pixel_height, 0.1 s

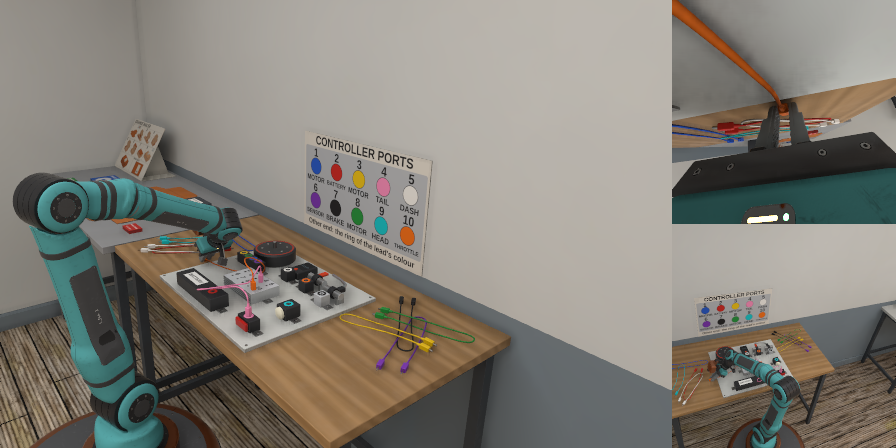R -426 707 1625, -45 73 51, -74 1 -67, 15. Base. Camera 725, 1 33 94, 100 -3 0

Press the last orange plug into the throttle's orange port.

R204256019500500500485 B500500500
